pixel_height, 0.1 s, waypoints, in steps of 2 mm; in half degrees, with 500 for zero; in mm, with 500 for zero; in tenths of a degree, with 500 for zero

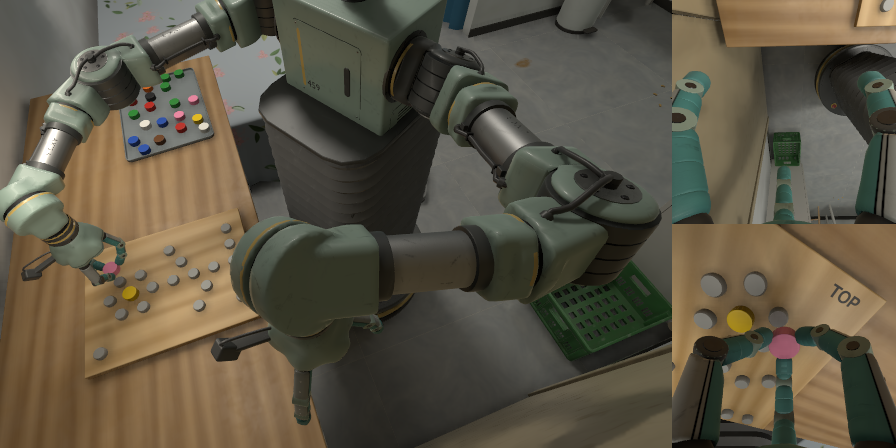R -526 718 346, 1 100 1, -32 0 95, 26, tips 0 -21 146, 19 10 146, -18 10 146. L -43 497 118, 0 100 0, -75 0 66, 142, tips 0 82 147, 71 -41 147, -71 -41 147. Base. Camera 1574, -3 85 53, 100 4 0

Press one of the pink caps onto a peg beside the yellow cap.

R107272427499500501485t500510496i488492494m511493495 L317346539500500500500 B500500500
